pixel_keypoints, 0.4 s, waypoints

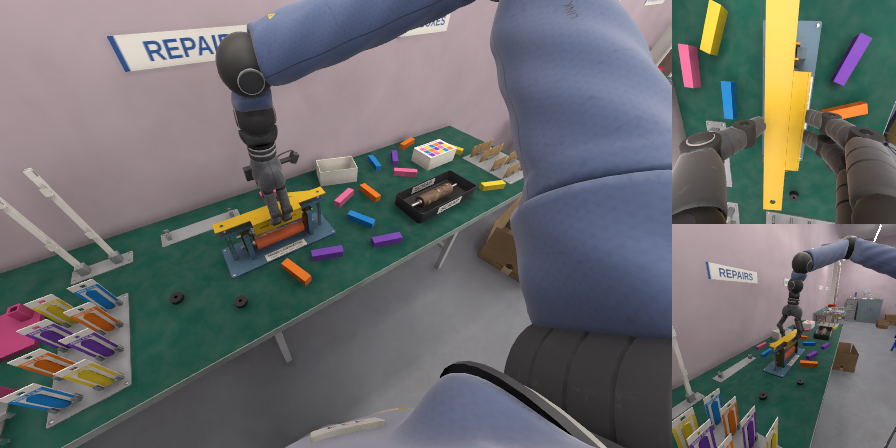R -170 -42 691, -5 63 77, 52 68 -52, 46, tips 0 -35 176, 15 34 178, -15 34 178. Base. Camera 1371, 0 -71 -71

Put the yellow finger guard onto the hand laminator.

R432427506434469500441487511t500523493i500482496m500481495 B500500500
